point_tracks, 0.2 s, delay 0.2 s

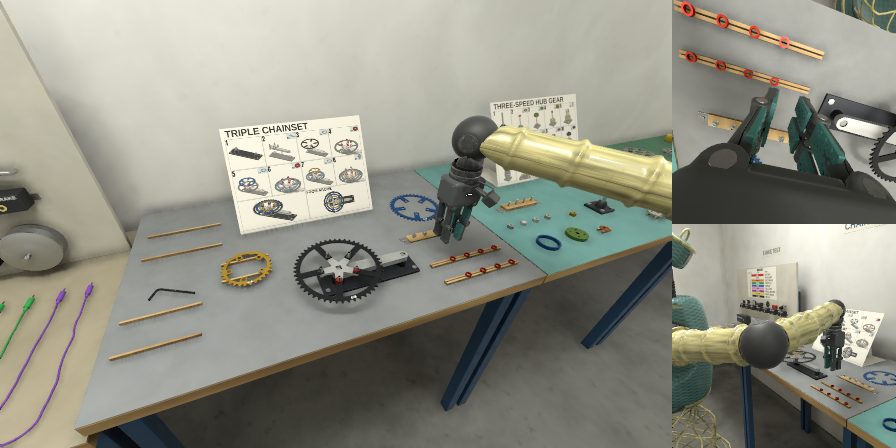R 277 16 720, 0 81 59, -95 19 -27, 24. Base. Camera 1383, 0 -81 -59
0: (459.9, 186.5, 0.650)
1: (455.0, 227.8, 0.726)
2: (439.8, 231.3, 0.714)
base: (0.000, 0.000, 0.000)

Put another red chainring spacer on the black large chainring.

0: (461.5, 204.6, 0.685)
1: (457.1, 242.0, 0.762)
2: (442.4, 245.7, 0.750)
